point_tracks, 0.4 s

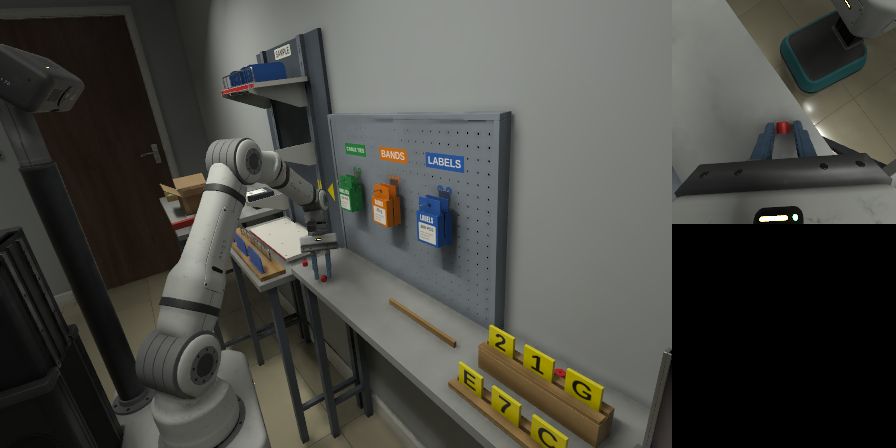R -39 153 1103, 12 99 -7, -99 12 4, 27. Base. Camera 543, -13 -93 -35
0: (317.5, 234.3, 1.112)
1: (329.6, 273.0, 1.102)
2: (314.3, 274.7, 1.104)
base: (0.000, 0.000, 0.000)

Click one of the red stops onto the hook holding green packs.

0: (315.5, 237.6, 1.046)
1: (329.1, 271.6, 1.098)
2: (313.7, 273.3, 1.100)
